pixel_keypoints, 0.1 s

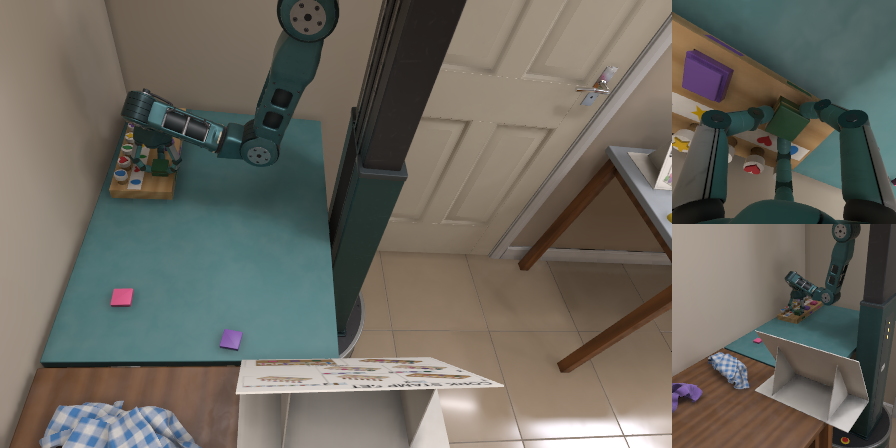R -467 -158 1159, -17 62 77, 11 78 -61, 37, tips 0 -23 149, 26 15 151, -25 14 151. Base. Camera 919, 16 -62 -77

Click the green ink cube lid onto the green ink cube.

R318359501326403498324420505i498499500m502499500 B500500500
